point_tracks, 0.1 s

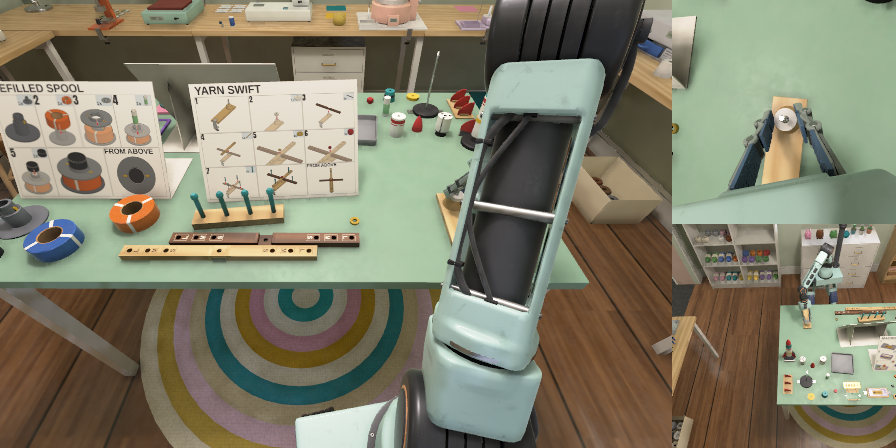R 317 -90 803, -17 27 95, 94 -25 24, 37. Base. Camera 597, 0 -68 -74
0: (487.0, 168.4, 0.689)
1: (448.2, 191.0, 0.796)
2: (466.6, 186.0, 0.810)
base: (0.000, 0.000, 0.000)

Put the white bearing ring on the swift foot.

0: (487.3, 168.4, 0.688)
1: (445.8, 191.9, 0.793)
2: (469.9, 185.3, 0.811)
